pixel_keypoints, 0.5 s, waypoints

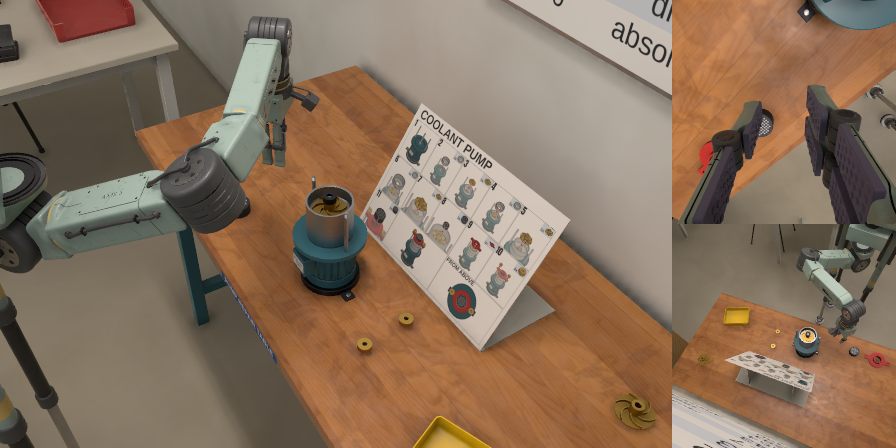R -116 -146 1374, -1 73 68, -25 66 -71, 35. Base. Camera 1809, 0 -73 -68

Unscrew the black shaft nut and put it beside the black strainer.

R479320431494398426466406445 B500500500
